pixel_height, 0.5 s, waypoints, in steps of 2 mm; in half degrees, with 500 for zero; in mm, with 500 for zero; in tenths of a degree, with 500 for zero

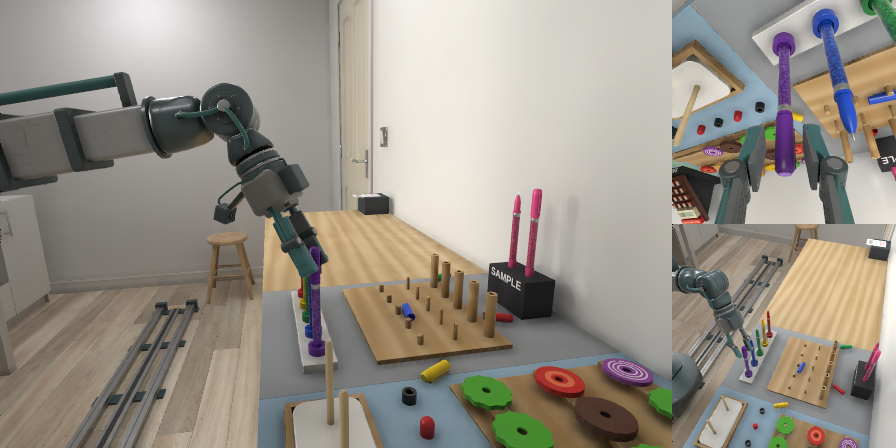R -38 165 501, 46 87 -17, 31 2 95, 30. Base. Camera 1141, 0 22 98, 100 2 0

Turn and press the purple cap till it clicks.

R313258489501429557500
